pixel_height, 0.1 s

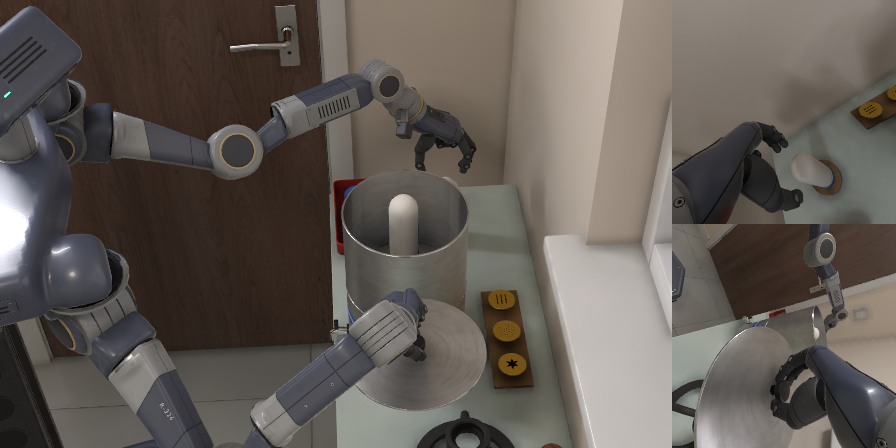R 53 1268 1056, 47 87 17, -34 0 94, 23, tips 15 27 124, 24 64 125, 6 66 124, -10 43 56, -22 41 51. L 135 1383 1590, 0 100 0, -100 0 -10, 63, tips 15 -8 125, 24 -86 125, 6 -86 125, -10 -40 66, -21 -40 59. Base. Camera 1569, -4 69 72, 100 5 0

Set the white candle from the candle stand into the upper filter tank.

R413343303500500500486t499515495i499497499m500489495r500500500l500500500 L443169180t500500500i500500500m500500500r500500500l500500500 B500500500
